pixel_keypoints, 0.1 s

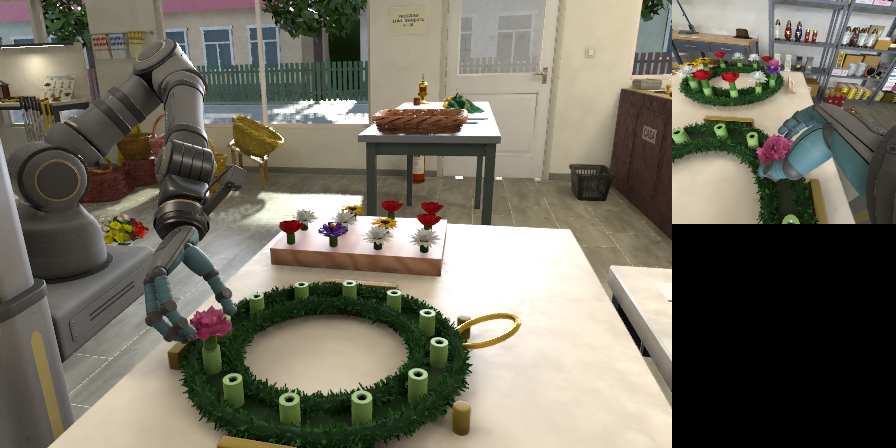R -144 104 557, 56 82 -11, -55 27 -79, 48, tips 14 6 105, 17 66 105, 4 67 105. Base. Camera 317, -3 -95 -31

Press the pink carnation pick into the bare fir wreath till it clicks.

R312507500386626490349656511t501521498i500489498m500492499 B500500500
